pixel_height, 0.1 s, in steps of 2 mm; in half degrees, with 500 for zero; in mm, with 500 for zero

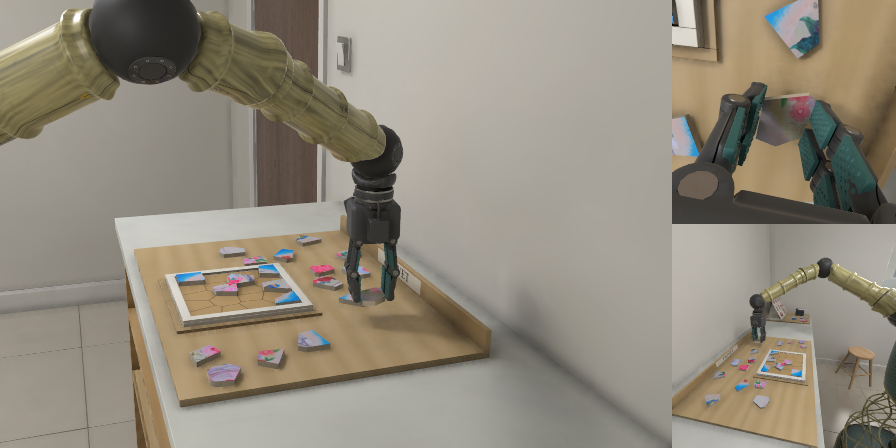R 67 470 1182, 0 100 0, 99 0 16, 43. Camera 1342, 0 29 96, 100 -2 0

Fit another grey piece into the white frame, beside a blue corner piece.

R342281438500452500496
